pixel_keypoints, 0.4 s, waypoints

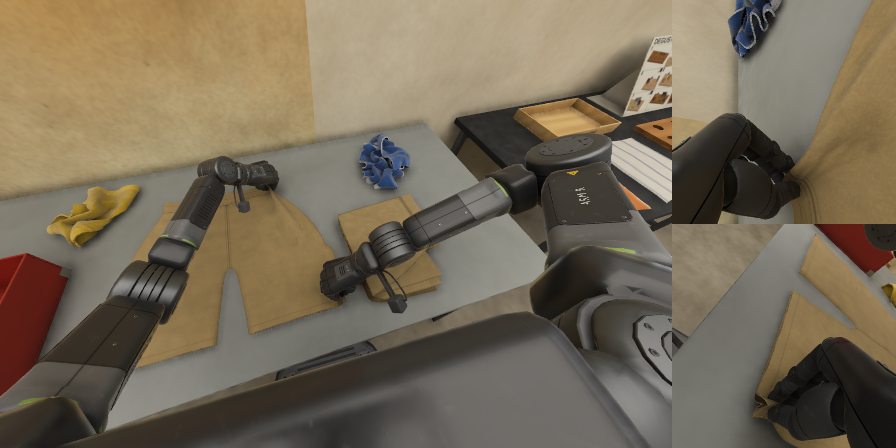R 5 178 566, -1 56 83, -98 17 -12, 0, tips 15 37 125, 22 51 126, 3 52 127, -13 47 122, -28 49 109. L -231 -128 775, -17 17 97, -88 41 -23, 0, tips 15 -37 125, 22 -53 127, 4 -52 127, -12 -47 122, -28 -49 109. Base. Head -14 54. Camera 594, 1 -56 -83

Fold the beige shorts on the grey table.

R492570409497598426489601425t506545474i496475487m502485492r500500500l500500500 L421414461426436469429435466t506457476i496526488m501514492r500500500l500500500 B500500500
